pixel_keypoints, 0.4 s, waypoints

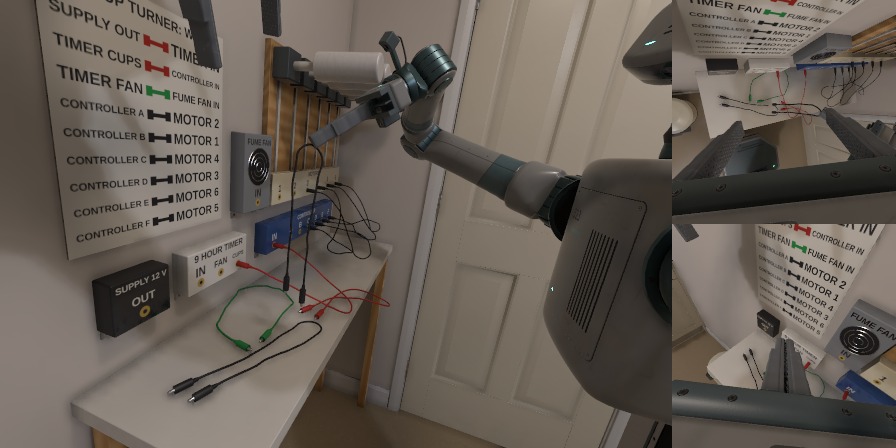R -35 -156 562, -84 53 -8, -26 -27 93, 2. L -111 -225 369, -9 69 72, 34 -66 67, 128. Base. Camera 403, 10 -96 -25

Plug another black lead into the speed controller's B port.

R534324500482373505479372496 L391084500 B500500500
